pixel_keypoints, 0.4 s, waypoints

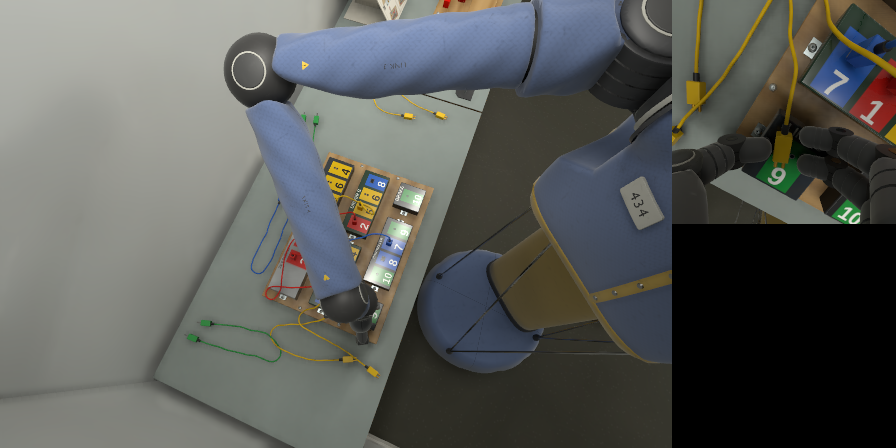R 62 248 1087, 5 32 95, -12 -94 32, 25, tips 0 -24 158, 15 24 160, -15 24 159. Base. Camera 2005, -5 -32 -95

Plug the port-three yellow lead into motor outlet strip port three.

R520629443521647450519626448t500500501i500499500m500498501 B500500500
